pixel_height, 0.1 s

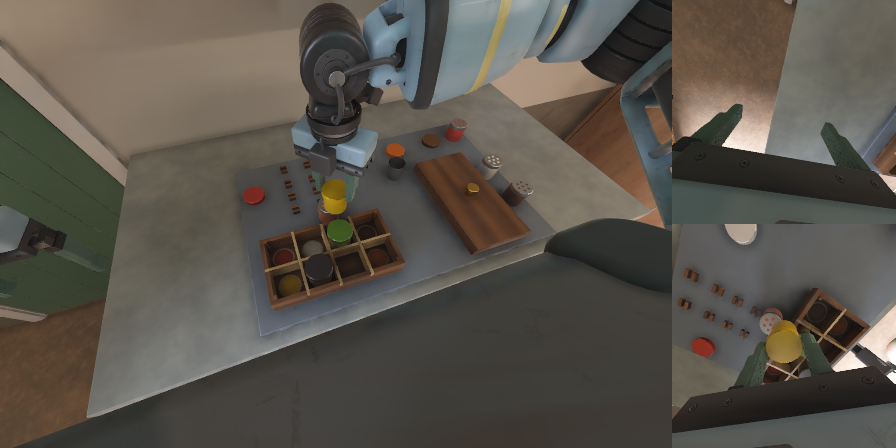R -1 326 277, 1 100 0, 89 -1 -45, 47. L -421 339 122, 0 100 -1, 95 0 32, 110. Base. Head -19 58. Camera 458, 0 85 53, 100 0 0

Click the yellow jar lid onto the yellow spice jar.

R317209133500500500490 L050274119 B500500500
